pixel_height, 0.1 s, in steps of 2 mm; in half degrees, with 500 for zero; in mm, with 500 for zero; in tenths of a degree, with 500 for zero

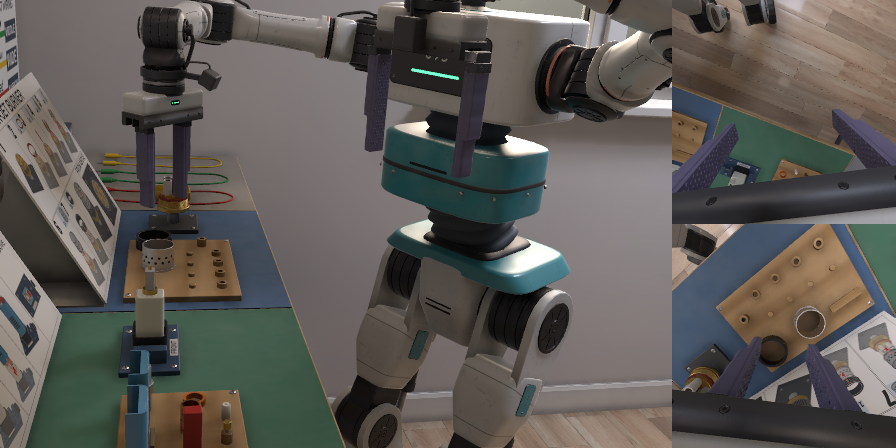R -249 358 1155, 0 100 1, -54 1 -84, 60. L 111 198 882, 0 100 0, 68 0 -73, 128. Base. Camera 1323, 2 32 95, 100 -8 0

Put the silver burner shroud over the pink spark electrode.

R158215470499500500500 L415152562500500500500
